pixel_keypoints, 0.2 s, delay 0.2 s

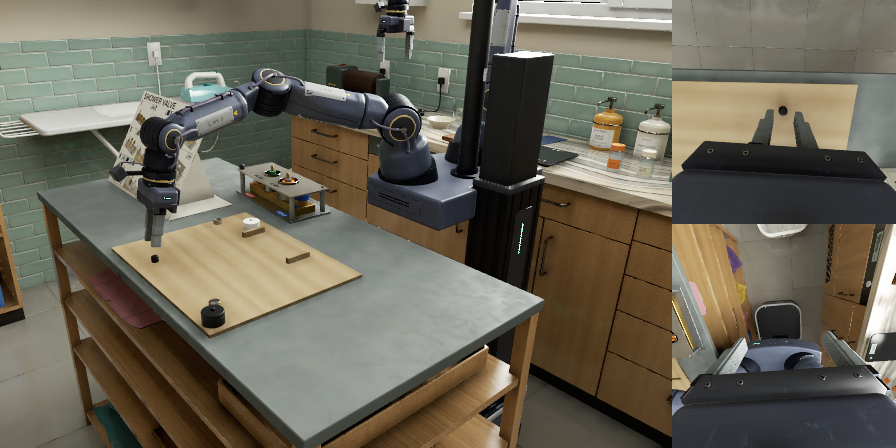R 186 -530 1797, -1 92 38, 76 -24 60, 110. L -393 31 1221, -17 95 27, -59 -32 74, 29. Base. Camera 563, 1 -92 -38

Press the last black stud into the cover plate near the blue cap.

R559189500543251500571247500 L324464512316536511324548512 B500500500
